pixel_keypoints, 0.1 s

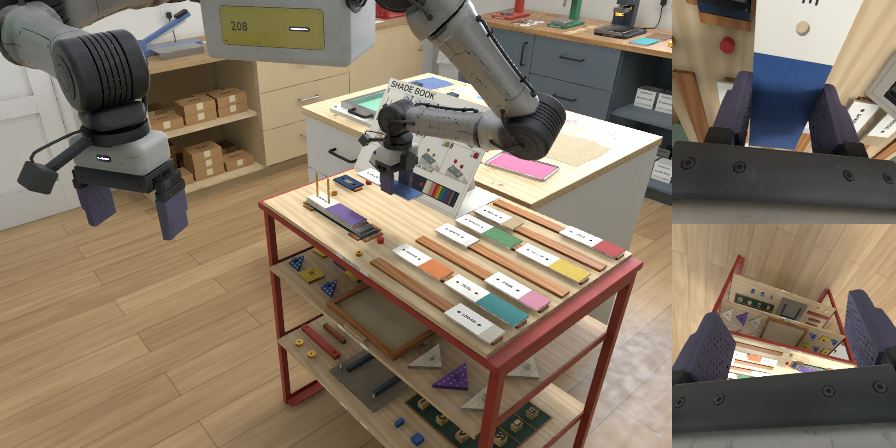R -235 -8 655, 3 86 51, -94 -15 31, 94. L 149 -98 1375, 2 86 50, 79 -32 52, 49. Base. Camera 757, -3 -86 -51

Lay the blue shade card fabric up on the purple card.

R278343500 L539367514547429512529439516 B500500500
